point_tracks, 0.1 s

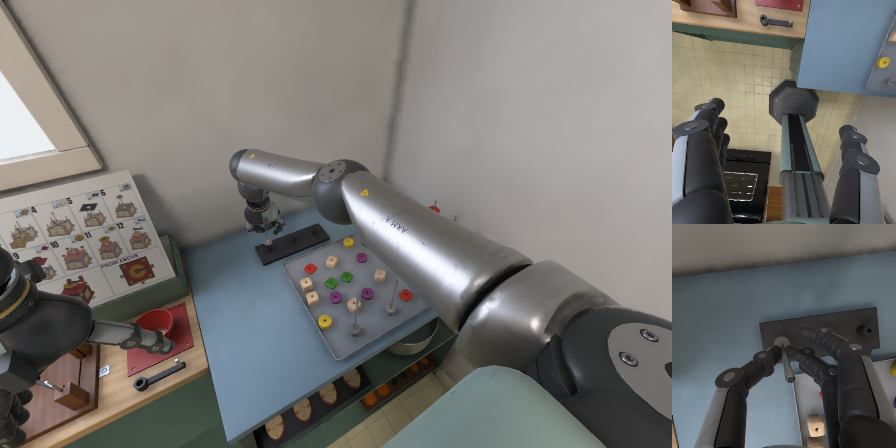R -223 13 891, -11 45 89, 90 -34 28, 0, tips 0 -10 145, 23 25 147, 0 8 146, -23 25 147. L -289 184 339, 0 75 67, 85 -35 39, 126, tips 0 76 145, 23 -74 147, 0 -74 147, -23 -74 147. Base. Head -32 42. Camera 729, 0 -74 -67
0: (259.3, 208.2, 0.785)
1: (261.1, 228.1, 0.888)
2: (267.3, 225.9, 0.894)
3: (0.000, -0.010, 0.145)
4: (0.023, 0.025, 0.147)
5: (0.000, 0.008, 0.146)
6: (-0.023, 0.025, 0.147)
10: (18.5, 326.5, 0.259)
11: (159.9, 345.0, 0.367)
12: (14.1, 414.4, 0.310)
13: (0.000, 0.076, 0.145)
14: (0.023, -0.074, 0.147)
15: (0.000, -0.074, 0.147)
16: (-0.023, -0.074, 0.147)
base: (0.000, 0.000, 0.000)
head: (-0.554, 0.728)

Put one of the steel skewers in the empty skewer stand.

0: (259.6, 209.3, 0.788)
1: (261.3, 229.0, 0.891)
2: (267.5, 226.8, 0.897)
3: (0.000, -0.004, 0.142)
5: (0.000, -0.001, 0.142)
10: (18.8, 326.4, 0.259)
11: (160.0, 344.9, 0.368)
12: (14.2, 414.3, 0.310)
